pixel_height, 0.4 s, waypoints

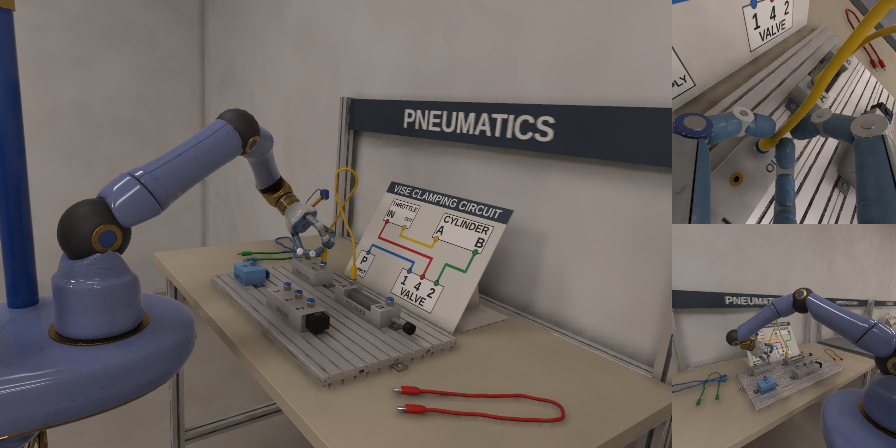R -3 348 1187, 66 56 -50, -60 0 -80, 13, tips 0 -17 132, 12 7 131, -10 7 131. Base. Camera 461, 1 23 97, 100 -6 0

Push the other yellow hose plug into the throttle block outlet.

R324250105534500544517t500495501i507503502m491504502
